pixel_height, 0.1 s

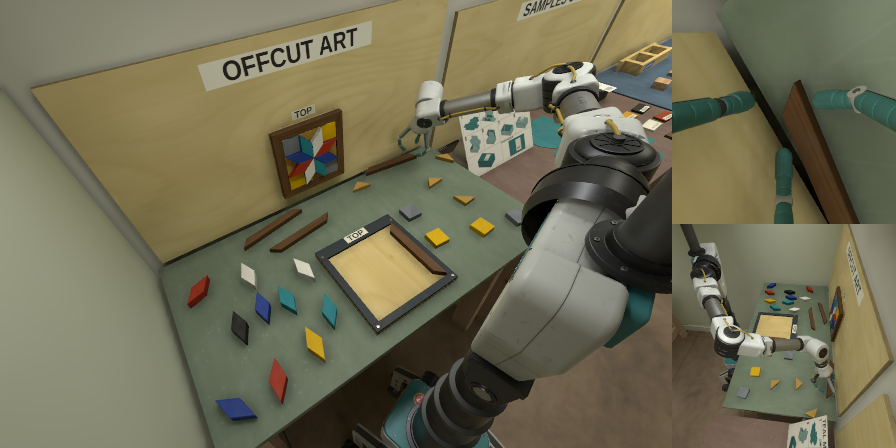R 277 729 1093, 1 91 41, -49 36 -79, 54, tips 0 -33 199, 29 16 200, -29 17 200. Base. Camera 788, -4 73 68, 100 5 0

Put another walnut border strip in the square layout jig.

R413147052502498499501t500500500i500500500m500500500 B500500500
